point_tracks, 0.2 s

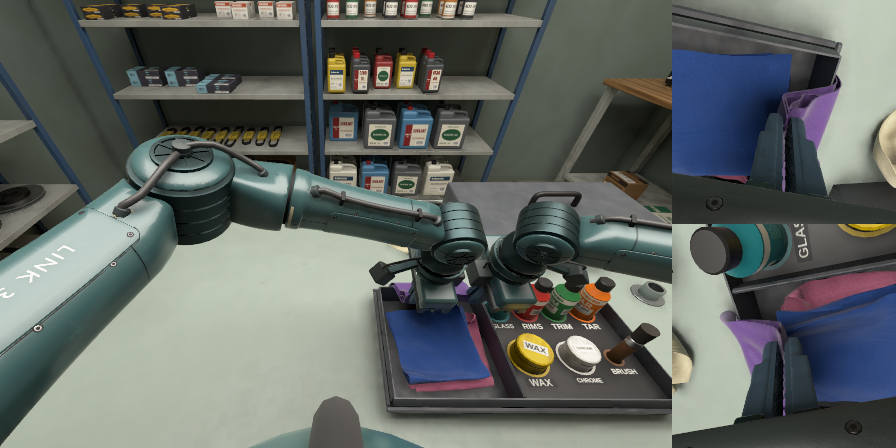R 253 129 521, -1 57 82, 0 82 -57, 4. L 145 129 521, 0 56 83, 1 -83 56, 5. Base. Head 0 40. Camera 546, 0 -77 -64
0: (507.9, 264.6, 0.422)
1: (472.7, 287.9, 0.528)
2: (476.3, 300.7, 0.514)
10: (433.8, 264.7, 0.422)
11: (414.1, 287.5, 0.528)
12: (416.1, 300.6, 0.514)
base: (0.000, 0.000, 0.000)
head: (0.000, 0.697)

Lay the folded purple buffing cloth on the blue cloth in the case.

0: (510.5, 281.8, 0.416)
1: (474.3, 301.9, 0.522)
2: (478.0, 315.1, 0.508)
10: (436.2, 281.9, 0.415)
11: (415.8, 301.7, 0.521)
12: (417.8, 315.2, 0.507)
head: (0.000, 0.698)
